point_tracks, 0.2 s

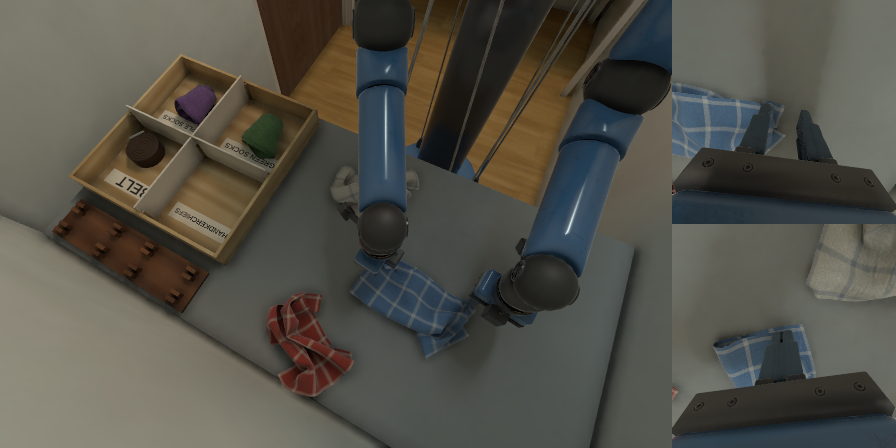R 88 74 723, 7 31 95, 58 -79 21, 2. L 291 162 661, 4 37 93, 81 53 -25, 36. Base. Camera 731, -4 -37 -93
0: (378.3, 243.2, 0.609)
1: (372.9, 261.5, 0.720)
2: (378.5, 253.3, 0.725)
10: (509.6, 294.6, 0.550)
11: (495.9, 313.8, 0.654)
12: (469.8, 297.1, 0.668)
base: (0.000, 0.000, 0.000)

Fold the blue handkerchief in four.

0: (378.3, 243.2, 0.609)
1: (373.1, 261.1, 0.721)
2: (378.2, 253.6, 0.725)
10: (509.7, 295.6, 0.549)
11: (495.2, 315.8, 0.652)
12: (470.6, 296.6, 0.668)
